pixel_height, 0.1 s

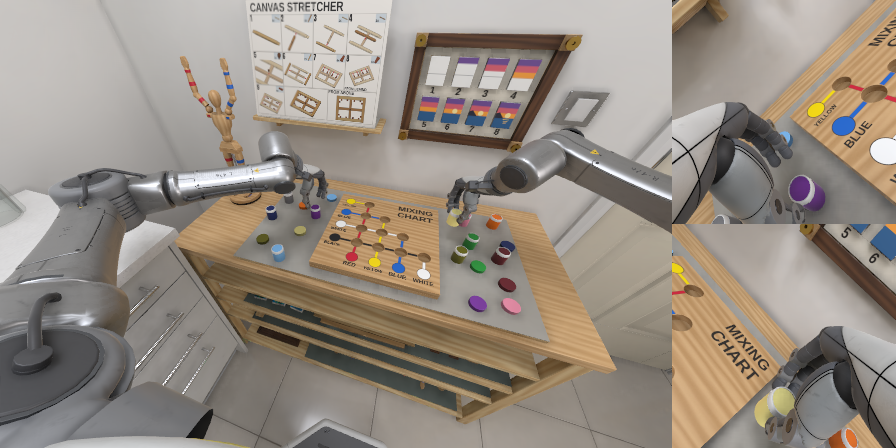R 339 411 501, 0 100 2, -1 -2 100, 27, tips 15 27 134, 25 71 136, 6 71 135, -11 44 62. L -70 444 616, 1 100 2, -54 2 -84, 50, tips 13 -18 134, 26 -84 135, 6 -84 135, -11 -43 72. Base. Camera 531, 0 67 74, 100 0 0

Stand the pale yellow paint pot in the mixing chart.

R440208135500494500485t501512498i499494498m500494498r500500499 L314198086500500500501t500501500i500500500m500500500r500500500 B500500500
